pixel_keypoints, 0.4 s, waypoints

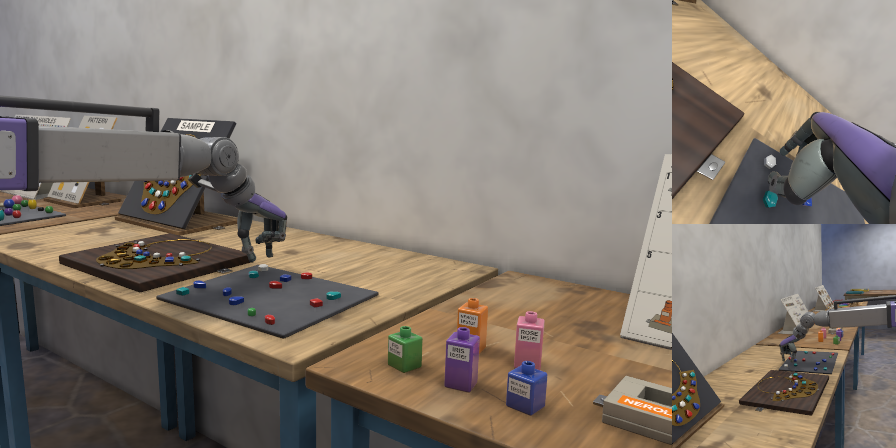R -148 58 1251, 0 98 21, 70 -15 70, 12, tips 15 26 122, 15 69 123, 6 36 86, -8 31 79, -18 32 70. Base. Camera 363, 0 -98 -21

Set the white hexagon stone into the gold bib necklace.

R424469510418560508433555511t500499500i500500500m500501501r500500500l500500500 B500500500
